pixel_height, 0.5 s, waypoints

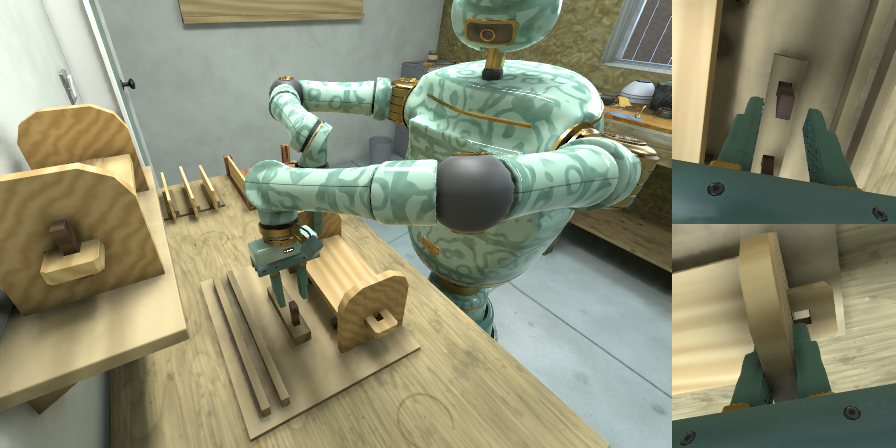R -49 437 637, 0 100 -2, -49 2 87, 16. L -80 456 439, 8 99 -15, -87 0 -49, 33. Base. Camera 555, 0 56 83, 100 0 0

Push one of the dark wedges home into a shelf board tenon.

R313226117500500499484 L292306069500500500497 B500500500
